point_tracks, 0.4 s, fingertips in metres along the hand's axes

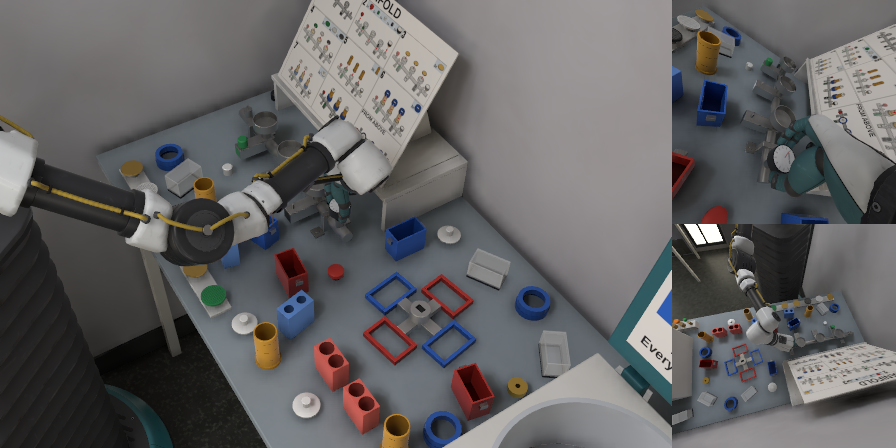R 5 -34 1501, -1 67 74, -27 -72 64, 41, tips 15 19 124, 24 74 125, 6 75 125, -10 40 66, -22 39 59. Base. Camera 1186, 0 -67 -74
0: (338.4, 160.1, 1.412)
1: (341.9, 216.7, 1.481)
2: (333.3, 194.6, 1.520)
3 thumb: (0.015, 0.019, 0.124)
4 index: (0.024, 0.074, 0.125)
5 middle: (0.006, 0.075, 0.125)
6 ring: (-0.010, 0.040, 0.066)
7 little: (-0.022, 0.039, 0.059)
base: (0.000, 0.000, 0.000)

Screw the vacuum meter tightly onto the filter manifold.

0: (338.8, 160.0, 1.412)
1: (336.6, 213.9, 1.486)
2: (339.5, 197.6, 1.515)
3 thumb: (0.015, 0.028, 0.123)
4 index: (0.023, 0.069, 0.124)
5 middle: (0.006, 0.070, 0.124)
6 ring: (-0.010, 0.040, 0.064)
7 little: (-0.021, 0.039, 0.058)
